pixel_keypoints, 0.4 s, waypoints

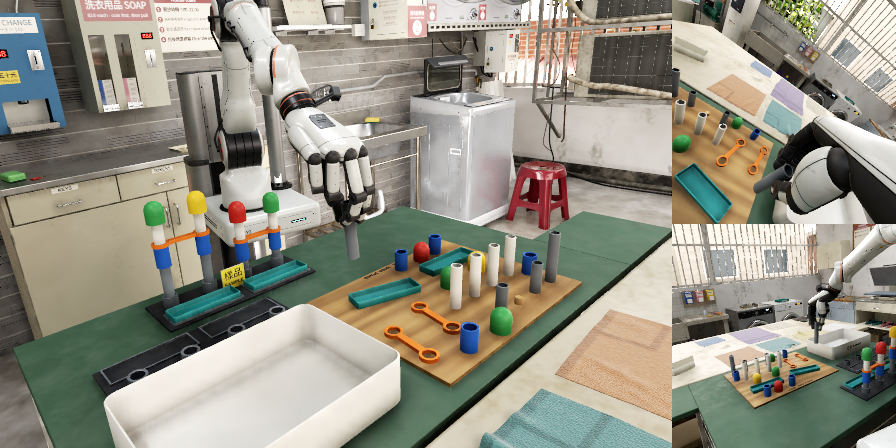R 18 -20 863, 11 95 29, 59 17 -79, 12, tips 22 50 177, 33 87 177, 9 79 178, -14 61 80, -31 59 72. Base. Camera 1317, -6 -94 -34

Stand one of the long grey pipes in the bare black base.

R436416507443511502448515513t501508497i499496499m500496498r500501500l501500500 B500500500
